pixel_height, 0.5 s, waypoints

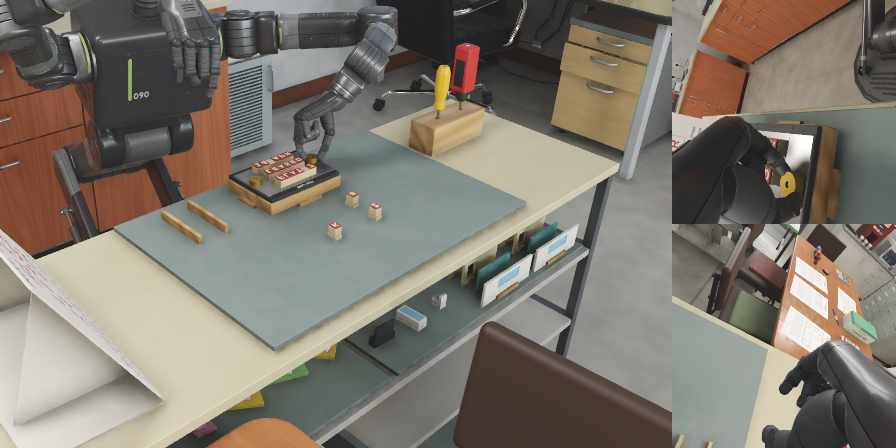R -195 470 1192, 0 100 0, 54 0 -84, 21, tips 15 22 124, 15 72 126, 6 43 74, -10 40 66, -22 39 60. L -18 729 1471, 0 94 -34, 100 0 1, 9, tips 15 -30 124, 15 -64 125, 6 -45 62, -10 -42 56, -22 -42 51. Base. Camera 793, 2 52 85, 100 -4 0

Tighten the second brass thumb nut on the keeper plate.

R201082323500500500499t500500501i500500500m500500499l500500500 L312154064501626499491t501483495i504519494m501500501r500501500l501501501 B500500500
